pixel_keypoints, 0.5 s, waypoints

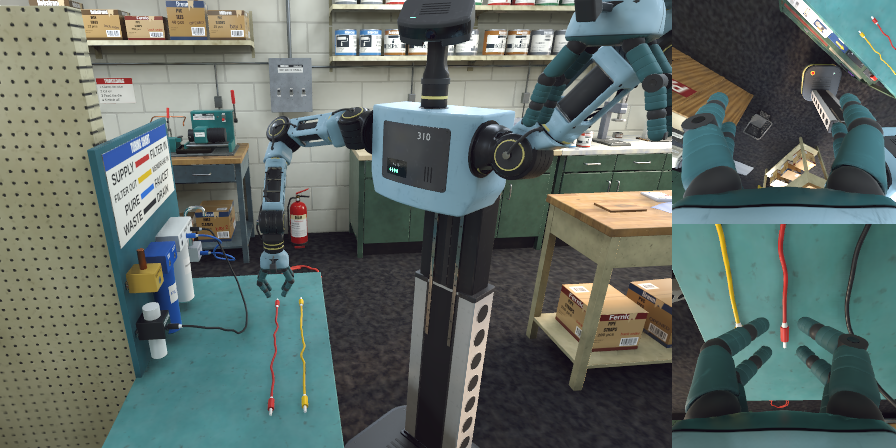R -181 200 1294, 0 93 36, -100 3 -9, 28, tips 18 -23 131, 19 22 131, -19 22 131, -19 -22 131. L 295 -119 487, 0 93 36, -65 -27 71, 112, tips 19 66 131, 19 -66 131, -19 -66 131, -19 66 131. Base. Camera 724, 0 -93 -36

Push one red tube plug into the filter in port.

R438562516445615512436616514t500511498i500483496m500483496r500517496 L779168500699336499824353499 B500500500
